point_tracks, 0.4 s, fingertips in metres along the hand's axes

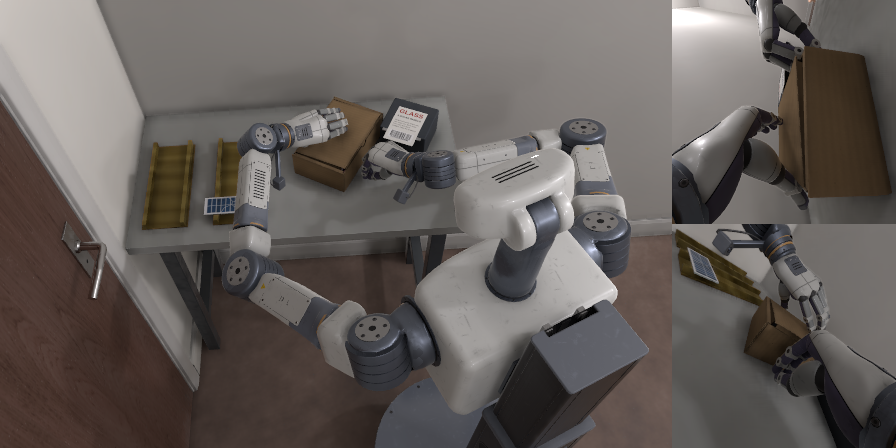R 84 -121 1551, -29 31 91, -72 -70 1, 0, tips 16 44 124, 25 52 126, 6 50 125, -10 41 61, -21 40 55. L -37 -228 1573, 18 -22 96, -96 18 22, 96, tips 14 17 119, 21 -105 124, 4 -106 125, -13 -107 122, -28 -103 103. Base. Camera 2049, -4 -56 -83
0: (387.1, 153.4, 1.443)
1: (372.2, 176.3, 1.551)
2: (366.3, 170.6, 1.552)
3 thumb: (0.016, 0.044, 0.124)
4 index: (0.025, 0.052, 0.126)
5 middle: (0.006, 0.050, 0.125)
6 ring: (-0.010, 0.041, 0.061)
7 little: (-0.021, 0.040, 0.055)
10: (309.5, 135.5, 1.458)
11: (298.0, 136.1, 1.586)
12: (342.4, 126.0, 1.560)
13 thumb: (0.014, 0.017, 0.119)
14 index: (0.021, -0.105, 0.124)
15 middle: (0.004, -0.106, 0.125)
16 ring: (-0.013, -0.107, 0.122)
17 little: (-0.028, -0.103, 0.103)
base: (0.000, 0.000, 0.000)

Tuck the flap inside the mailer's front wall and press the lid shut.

0: (386.2, 153.6, 1.445)
1: (371.8, 176.7, 1.553)
2: (365.9, 171.1, 1.554)
3 thumb: (0.016, 0.046, 0.123)
4 index: (0.024, 0.050, 0.125)
5 middle: (0.006, 0.049, 0.125)
6 ring: (-0.010, 0.041, 0.060)
7 little: (-0.021, 0.041, 0.055)
10: (309.2, 136.0, 1.462)
11: (297.5, 136.6, 1.590)
12: (341.7, 126.9, 1.565)
13 thumb: (0.015, 0.016, 0.120)
14 index: (0.022, -0.101, 0.126)
17 little: (-0.028, -0.104, 0.103)
